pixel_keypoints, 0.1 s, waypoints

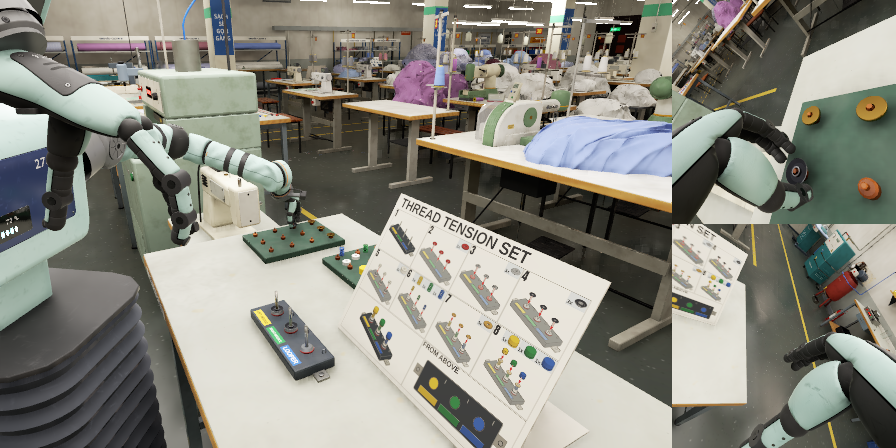R -153 -3 314, 1 93 37, 99 5 -14, 81, tips 13 -10 103, 18 89 104, 3 90 105. L -130 -6 1375, 1 92 39, -20 39 -90, 33, tips 13 -16 105, 20 -62 105, 6 -62 105. Base. Camera 1336, -1 -93 -37

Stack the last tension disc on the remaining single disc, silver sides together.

R246217499219488499350498499 L455442501454502501459493501t500500500m500500500 B500500500
